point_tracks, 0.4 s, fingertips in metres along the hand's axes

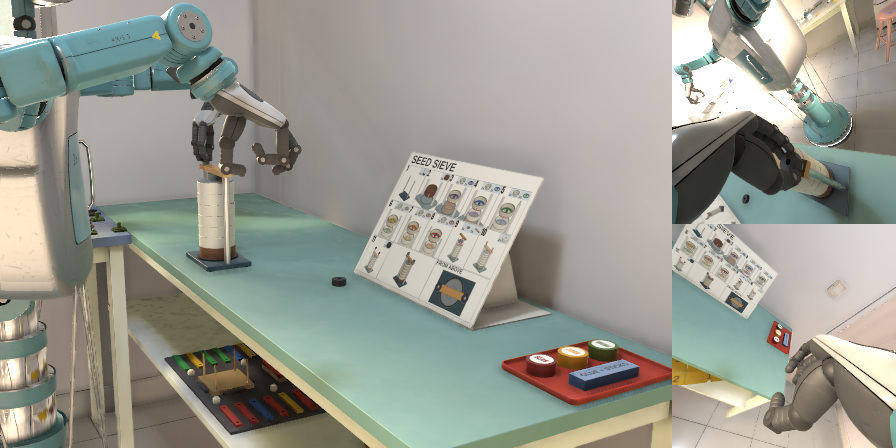R -108 -64 1110, 0 98 22, 97 -5 24, 21, tips 16 21 106, 17 72 107, 6 44 74. L -326 -175 1973, 0 98 21, 22 -21 95, 25, tips 15 -27 124, 24 -66 126, 6 -67 125. Base. Camera 1273, 0 -98 -21
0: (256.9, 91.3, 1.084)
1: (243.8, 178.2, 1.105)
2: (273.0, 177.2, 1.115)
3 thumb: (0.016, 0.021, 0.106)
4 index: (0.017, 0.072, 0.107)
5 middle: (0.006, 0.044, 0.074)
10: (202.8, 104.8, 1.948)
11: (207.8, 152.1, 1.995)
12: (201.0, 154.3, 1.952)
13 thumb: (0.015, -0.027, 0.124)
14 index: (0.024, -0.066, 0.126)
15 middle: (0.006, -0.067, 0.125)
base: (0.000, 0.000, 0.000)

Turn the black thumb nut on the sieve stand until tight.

0: (256.7, 91.1, 1.084)
1: (243.4, 178.0, 1.105)
2: (273.0, 176.9, 1.115)
3 thumb: (0.016, 0.021, 0.107)
4 index: (0.016, 0.072, 0.107)
10: (202.4, 105.2, 1.949)
11: (206.4, 152.8, 1.990)
12: (201.8, 154.3, 1.960)
13 thumb: (0.015, -0.025, 0.124)
14 index: (0.024, -0.067, 0.126)
15 middle: (0.006, -0.068, 0.125)
